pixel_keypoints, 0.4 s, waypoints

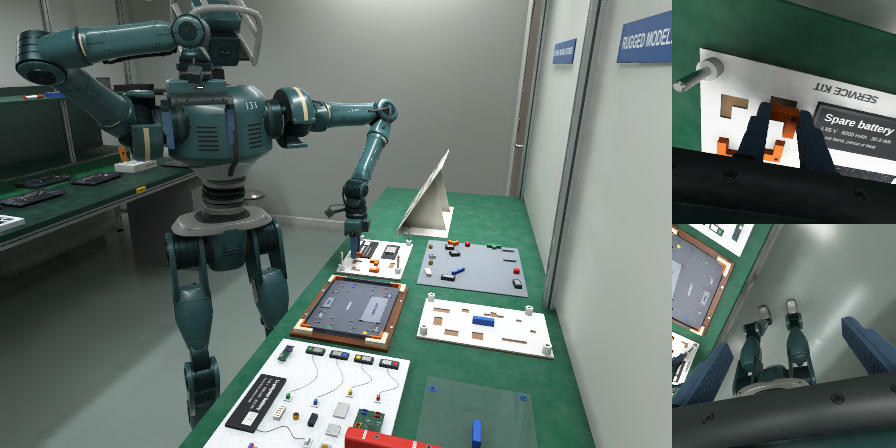R -278 -172 974, 0 95 32, -88 15 -45, 110. L 62 91 1522, 0 95 32, 27 -31 91, 27. Base. Camera 616, 0 -95 -32

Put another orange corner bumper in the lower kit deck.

R360284500 L519491501519542493517545509 B500500500
